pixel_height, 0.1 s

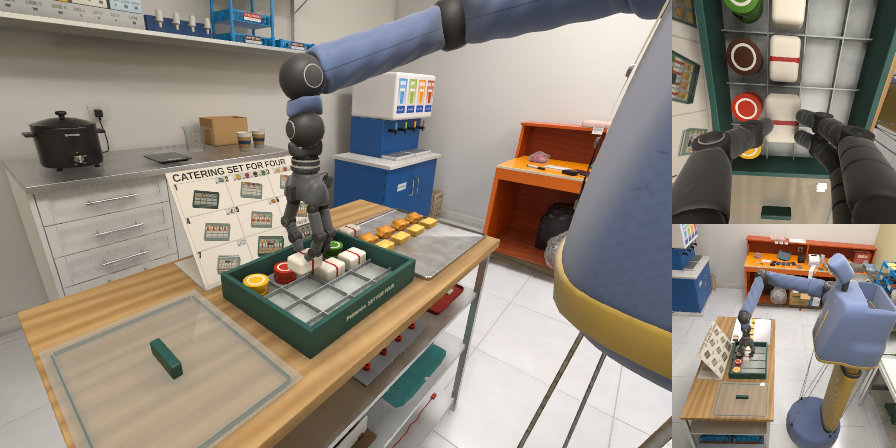R -59 343 709, 0 100 0, 75 0 -66, 28, tips 0 -26 177, 15 25 179, -15 25 179. Base. Camera 471, 1 37 93, 100 -3 0

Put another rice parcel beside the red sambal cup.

R305247124500500500485t500515495i500489496m500489496 B500500500
